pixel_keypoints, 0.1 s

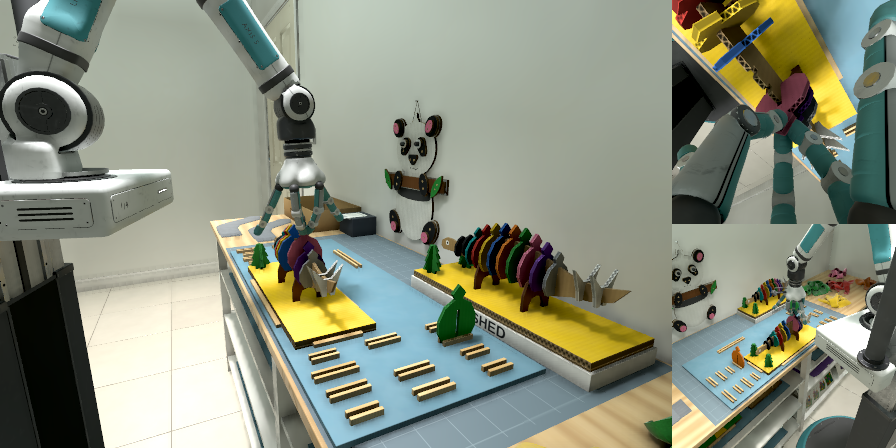R -68 7 788, 6 97 22, 41 18 -90, 2, tips 0 -9 146, 98 -32 141, 5 7 147, -7 8 147, -95 -31 143. Base. Camera 371, -1 -97 -22

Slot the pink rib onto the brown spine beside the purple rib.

R463425502465506507471509497t497522484i502499499m483476478r512488490l495499496 B500500500
